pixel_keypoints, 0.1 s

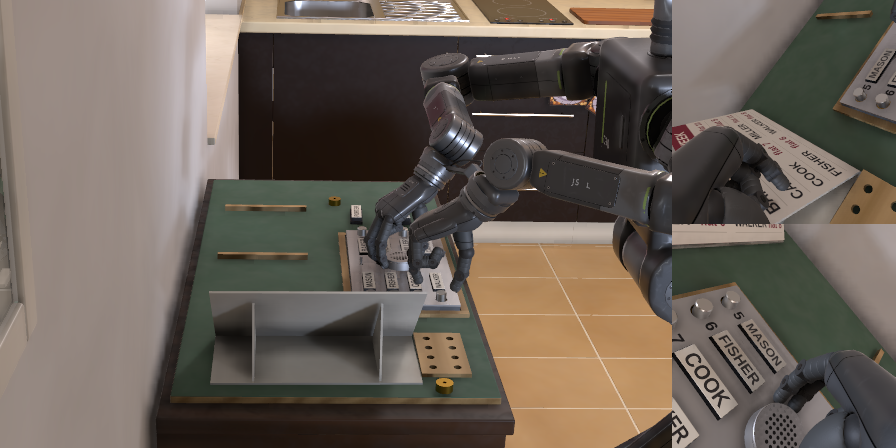R 110 55 1932, -2 93 37, -92 13 -37, 54, tips 15 12 124, 24 81 125, 7 81 125, -10 42 57, -22 41 52. L 144 79 1606, -3 93 37, 92 17 -35, 25, tips 15 -19 124, 15 -74 125, 6 -43 74, -10 -40 66, -22 -39 60. Base. Camera 804, 3 -93 -37

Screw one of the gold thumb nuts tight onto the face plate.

R566449500582542500542551499t500499500i500501500m500500500r500498506l501498505 L604464500t500500500i500500500m500500500r500500500l500500500 B500500500
